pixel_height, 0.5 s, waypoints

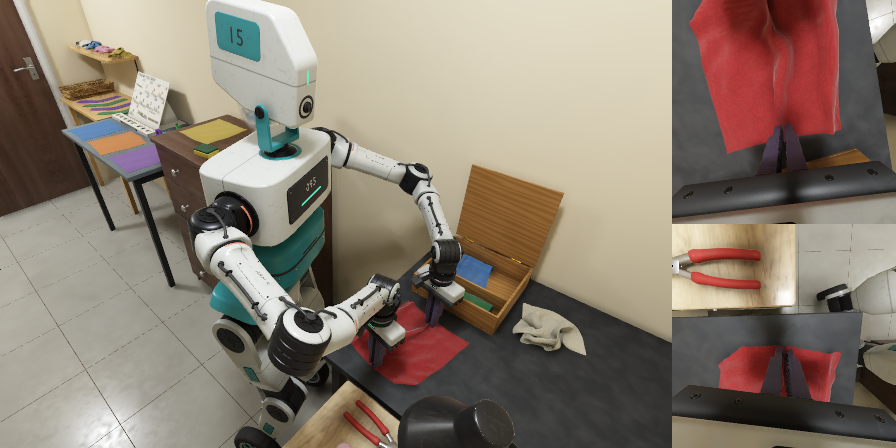R 103 870 613, -1 100 0, -61 -1 79, 8. L 278 870 744, 0 100 0, -61 0 79, 8. Base. Camera 883, 0 58 82, 100 0 0

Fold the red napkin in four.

R374360010500500501499 L430320009500500500499 B500500500
